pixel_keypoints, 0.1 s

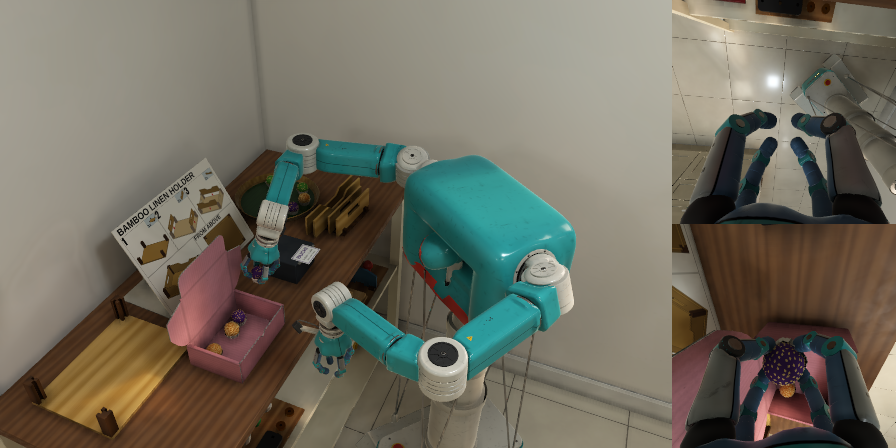R -212 136 1700, -25 74 63, 32 67 -67, 29, tips 0 -21 122, 22 0 122, 0 21 122, -22 0 122. L -5 340 1485, 2 80 60, -43 -53 73, 26, tips 0 20 123, 19 0 123, 0 -19 123, -19 0 123. Base. Camera 1261, -2 -80 -60

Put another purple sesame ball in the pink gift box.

R421545473412585471414599476t500503499i497500498m500496498r504500499 L496658500492699502502723498t500500501i501500500m500499500r499500500 B500500500
